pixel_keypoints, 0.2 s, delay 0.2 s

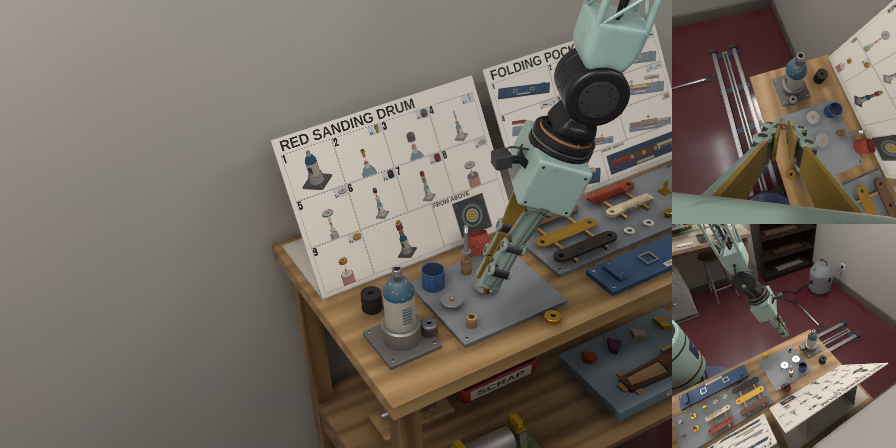R 244 76 1322, -29 77 56, 2 -59 81, 12. Camera 994, -10 -81 -58

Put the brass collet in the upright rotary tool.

R624437485596538488595522485
